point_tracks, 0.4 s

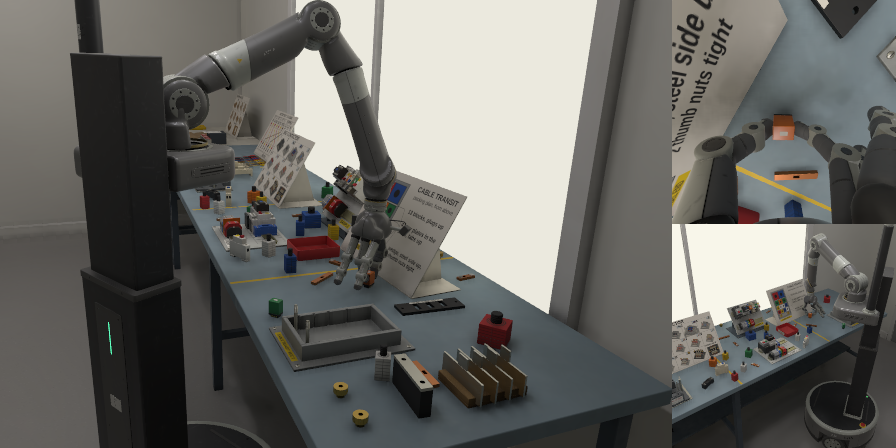R 90 134 1531, -7 97 23, -54 16 -83, 21, tips 0 -24 174, 30 112 167, 0 20 176, -30 111 168. Base. Camera 608, 3 -96 -29
0: (372.1, 229.5, 1.503)
1: (372.0, 270.7, 1.548)
2: (364.6, 274.1, 1.514)
3: (0.000, -0.024, 0.174)
4: (0.030, 0.112, 0.167)
5: (0.000, 0.020, 0.176)
6: (-0.030, 0.111, 0.168)
base: (0.000, 0.000, 0.000)

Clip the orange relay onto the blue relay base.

0: (372.3, 227.4, 1.501)
1: (370.8, 269.3, 1.540)
2: (366.1, 271.4, 1.519)
3: (0.000, 0.009, 0.157)
4: (0.030, 0.099, 0.175)
5: (0.000, -0.028, 0.147)
6: (-0.030, 0.107, 0.170)
